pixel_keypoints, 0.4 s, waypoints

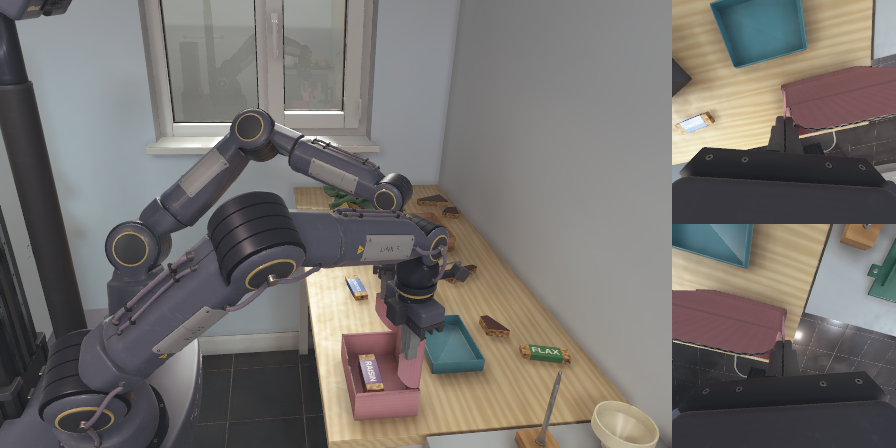R 130 225 877, -1 90 44, 45 39 -80, 1. L 106 145 1045, -1 91 42, -20 41 -89, 1. Base. Camera 736, 3 -90 -42

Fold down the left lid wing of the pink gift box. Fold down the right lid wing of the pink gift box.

R557603515560681513562689516 L538536488544613492542608487 B500500500
